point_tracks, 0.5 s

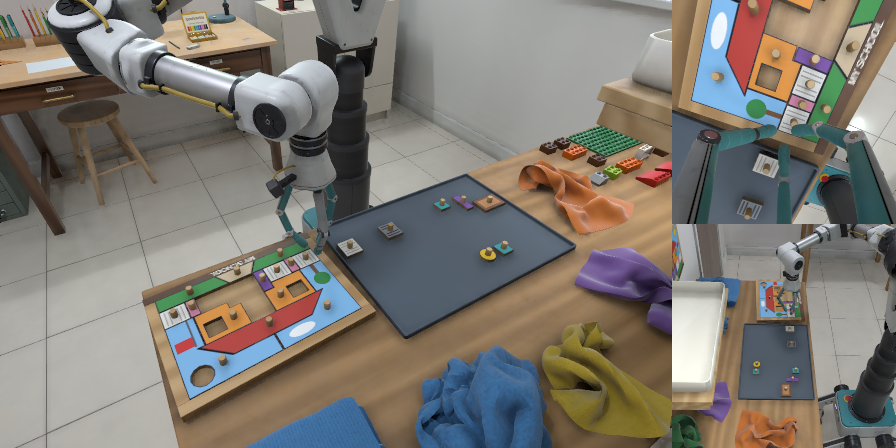R -42 36 750, 0 77 64, -38 -59 71, 22, tips 0 -18 200, 15 9 199, -15 9 199. Base. Camera 1288, -1 -77 -64
0: (310.1, 190.2, 0.674)
1: (316.8, 249.2, 0.735)
2: (309.2, 235.4, 0.765)
3: (0.000, -0.018, 0.200)
4: (0.015, 0.009, 0.199)
5: (-0.015, 0.009, 0.199)
base: (0.000, 0.000, 0.000)

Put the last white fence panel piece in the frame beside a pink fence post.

0: (350.7, 186.3, 0.718)
1: (353.6, 242.3, 0.779)
2: (346.0, 229.3, 0.810)
3: (0.000, -0.017, 0.199)
5: (-0.014, 0.008, 0.199)
